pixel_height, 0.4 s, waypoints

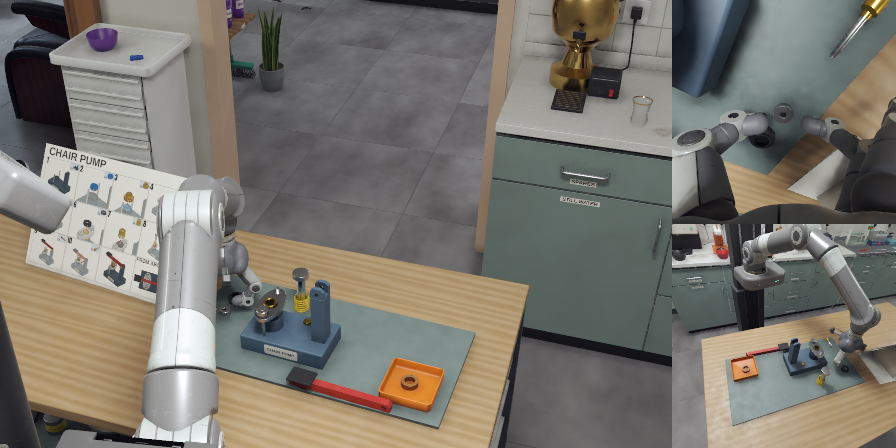R -261 1252 1558, -5 100 -1, -99 -5 -15, 37, tips 0 -31 158, 30 123 158, 0 30 160, -30 122 160. Camera 1285, 0 55 83, 100 1 0

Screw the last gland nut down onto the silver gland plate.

R224312012500500500487t500505500i500502499m500492500r500504496
